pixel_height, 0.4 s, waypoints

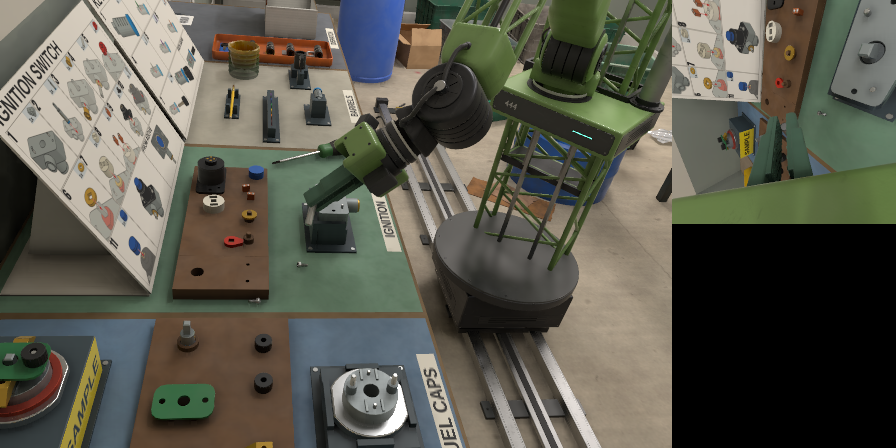R 8 456 657, -74 66 -10, 56 69 45, 8. Base. Camera 559, 6 59 80, 99 -11 0

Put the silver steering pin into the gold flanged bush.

R334199097450546487492 B500500500
